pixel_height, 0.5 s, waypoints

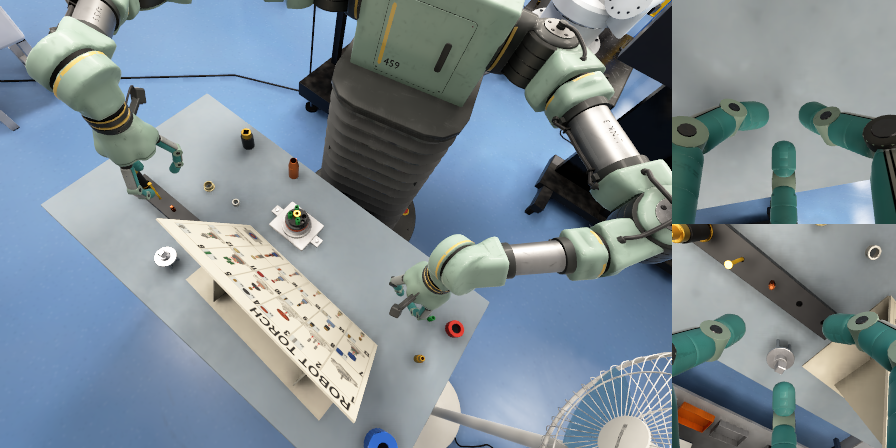R -294 555 345, 0 100 1, 87 0 -49, 59, tips 0 -38 147, 33 19 146, -33 19 146. L 251 684 149, 0 100 0, -92 0 39, 25, tips 0 20 147, 18 -10 147, -18 -10 146. Base. Camera 744, 11 90 42, 99 -12 0

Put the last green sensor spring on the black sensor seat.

R153222131499398500499t500500500i500500500m500499500 L438312054500502500499t500500500i500500500m500501500 B500500500
